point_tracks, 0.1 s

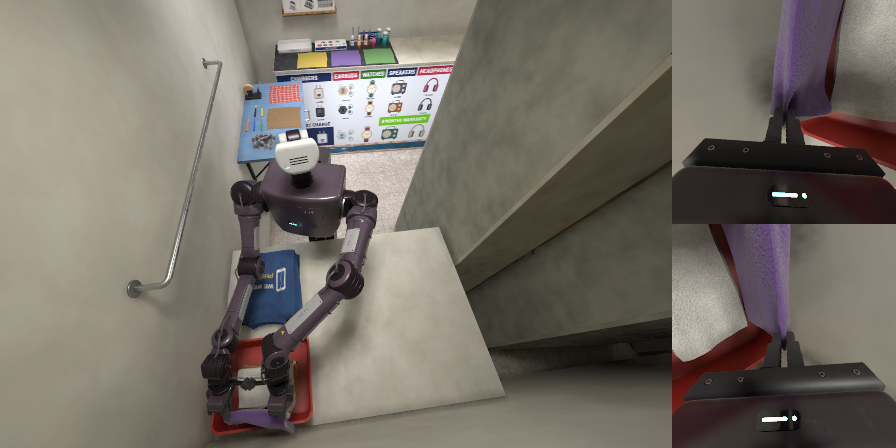R -361 629 813, 1 94 33, -1 33 -94, 7. L -178 628 811, 1 94 33, 2 -33 94, 6. Base. Camera 1212, -2 -52 -85
0: (220.6, 385.8, 0.774)
1: (228.4, 407.5, 0.826)
2: (224.9, 416.2, 0.801)
10: (278.1, 386.2, 0.771)
11: (282.2, 408.1, 0.823)
12: (280.5, 416.3, 0.799)
base: (0.000, 0.000, 0.000)

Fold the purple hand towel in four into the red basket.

0: (222.2, 382.7, 0.787)
1: (229.4, 405.2, 0.837)
2: (226.2, 413.1, 0.813)
10: (278.8, 382.9, 0.784)
11: (282.8, 405.2, 0.835)
12: (281.2, 412.8, 0.812)
